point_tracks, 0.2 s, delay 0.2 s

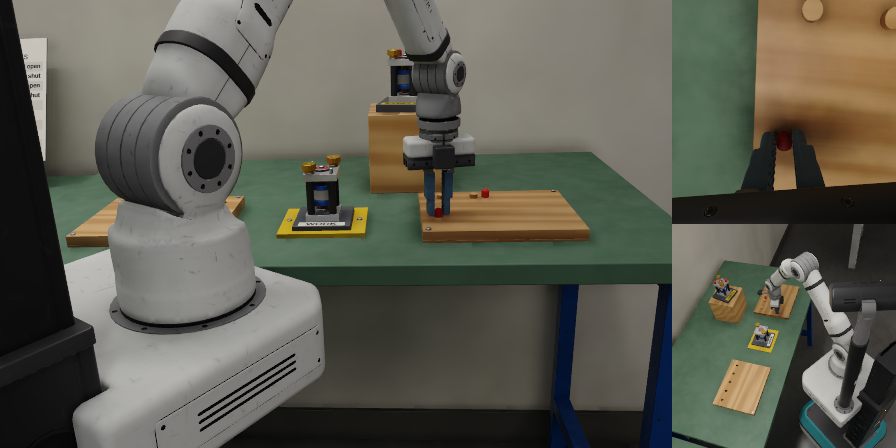R 174 -29 1119, 5 94 33, 99 -7 7, 15. Base. Camera 383, -4 -94 -33
0: (437.6, 136.3, 1.079)
1: (427.1, 206.7, 1.118)
2: (447.3, 205.2, 1.120)
base: (0.000, 0.000, 0.000)

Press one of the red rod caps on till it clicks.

0: (437.0, 134.2, 1.079)
1: (430.8, 204.4, 1.118)
2: (442.6, 203.5, 1.119)
